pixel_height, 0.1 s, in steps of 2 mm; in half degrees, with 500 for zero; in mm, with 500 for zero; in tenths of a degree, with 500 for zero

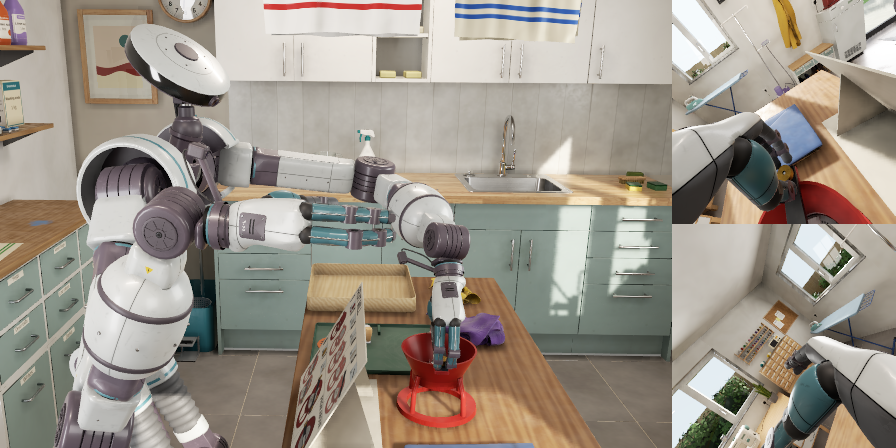R 26 219 880, 87 6 50, 50 -3 -87, 119, tips 21 -14 152, 30 130 154, 6 130 155. L 232 634 1287, 0 100 0, -4 0 100, 29, tips 23 -33 153, 34 -82 155, 9 -83 154. Base. Camera 1612, 0 26 97, 100 -1 0

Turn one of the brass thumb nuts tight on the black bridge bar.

R353212697 L441354490500500500499t499499500i500500500m500501501 B500500500
